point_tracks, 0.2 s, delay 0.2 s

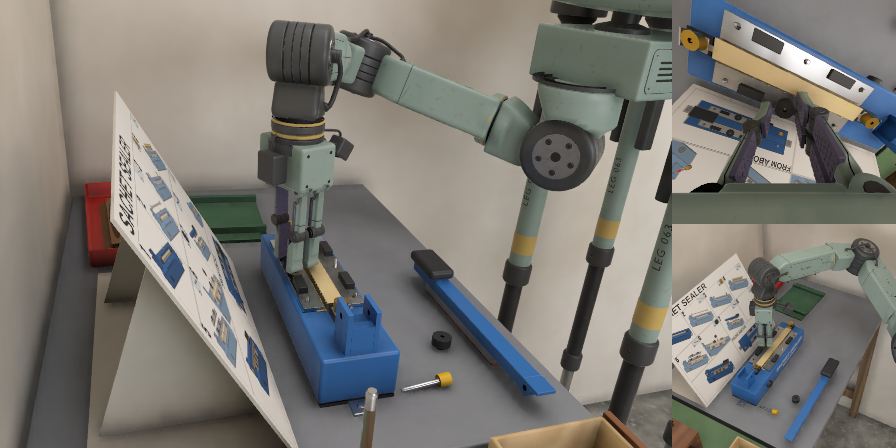R -56 33 783, -7 91 40, 67 34 -66, 30. Base. Camera 1201, 7 -91 -40
0: (295.5, 159.0, 0.735)
1: (279.8, 241.4, 0.800)
2: (303.6, 255.6, 0.767)
base: (0.000, 0.000, 0.000)

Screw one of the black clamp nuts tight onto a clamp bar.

0: (295.5, 159.1, 0.735)
1: (291.4, 242.2, 0.800)
2: (291.6, 255.0, 0.766)
